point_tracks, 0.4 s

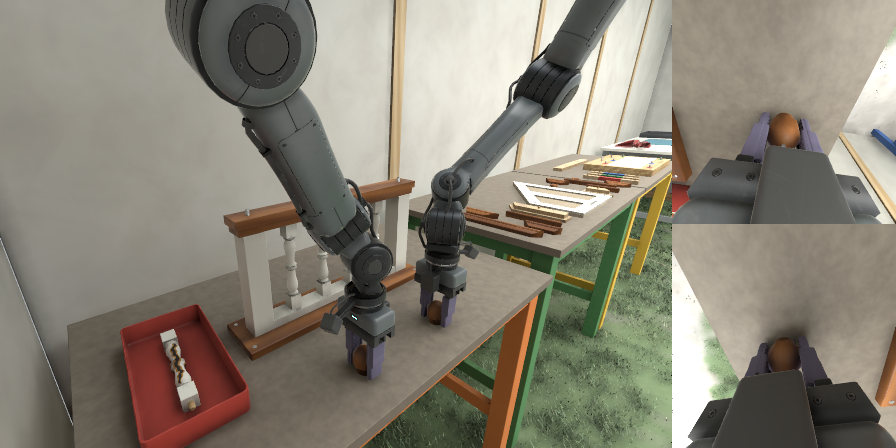R 221 200 722, 2 94 33, -63 -25 73, 41. L 51 250 592, 2 94 33, 63 24 -74, 41. Base. Camera 451, -2 -94 -33
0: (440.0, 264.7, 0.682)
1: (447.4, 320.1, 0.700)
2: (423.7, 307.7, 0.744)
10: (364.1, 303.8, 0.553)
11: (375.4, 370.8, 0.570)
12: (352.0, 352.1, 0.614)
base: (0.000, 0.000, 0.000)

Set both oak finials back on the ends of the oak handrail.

0: (440.7, 258.0, 0.677)
1: (446.1, 312.9, 0.698)
2: (426.0, 302.7, 0.736)
10: (364.2, 295.5, 0.547)
11: (373.6, 361.9, 0.568)
12: (353.8, 346.5, 0.605)
